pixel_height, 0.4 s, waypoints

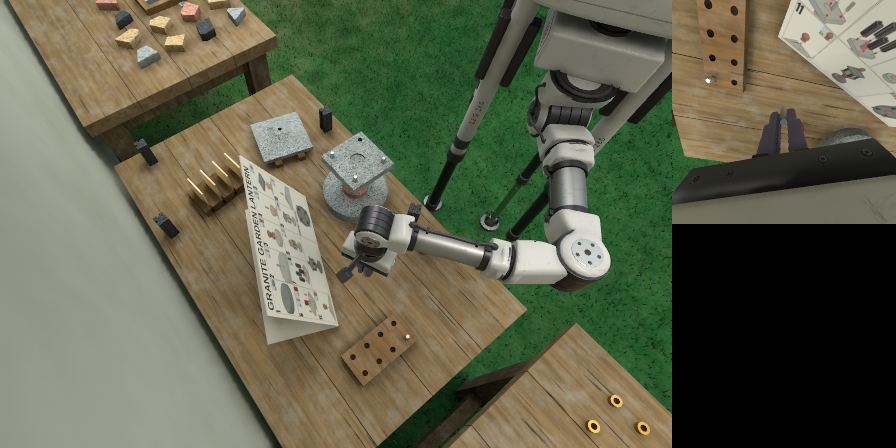R 70 861 326, -1 100 -1, -88 0 47, 11. Base. Camera 1042, 0 89 46, 100 0 0

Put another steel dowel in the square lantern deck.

R363208226501500499489 B500500500
